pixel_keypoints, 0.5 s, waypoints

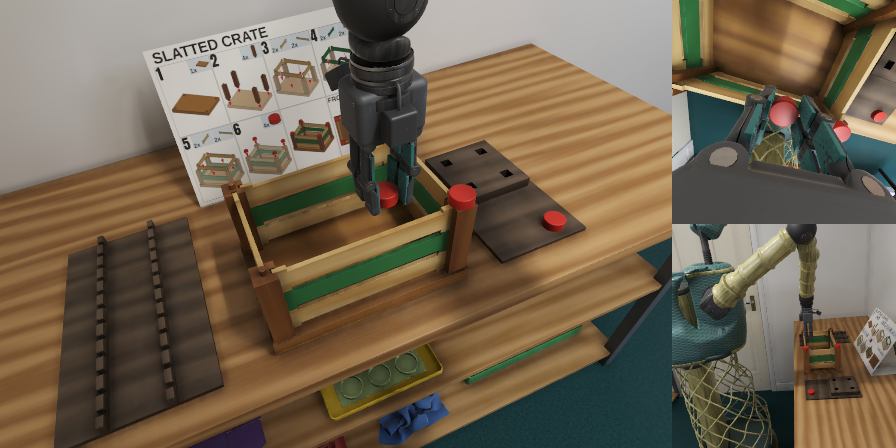R 60 -47 537, 9 70 71, 92 -33 20, 32. Base. Camera 1361, -9 -70 -71

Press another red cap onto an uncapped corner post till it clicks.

R443380423453509441469502429
